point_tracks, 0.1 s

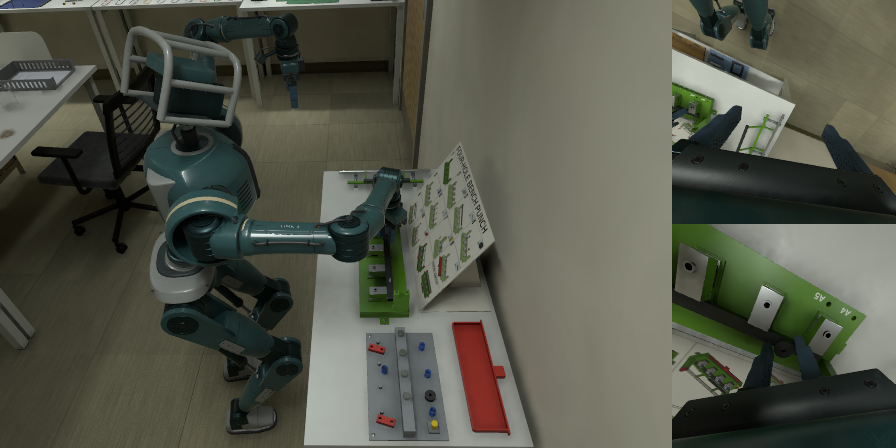R 149 35 1359, 3 74 68, -62 -51 59, 30. L -136 -399 1417, 4 74 67, -19 -65 73, 110. Base. Camera 1007, -4 -74 -67
0: (387.0, 203.9, 1.278)
1: (391.2, 239.4, 1.344)
2: (379.6, 230.4, 1.374)
10: (286.9, 56.0, 1.337)
11: (288.9, 85.1, 1.465)
12: (293.7, 103.9, 1.370)
base: (0.000, 0.000, 0.000)

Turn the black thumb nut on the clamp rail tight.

0: (386.9, 204.1, 1.277)
1: (390.2, 237.0, 1.352)
2: (380.5, 232.7, 1.366)
10: (287.0, 56.0, 1.337)
11: (288.9, 85.1, 1.465)
12: (293.8, 103.9, 1.370)
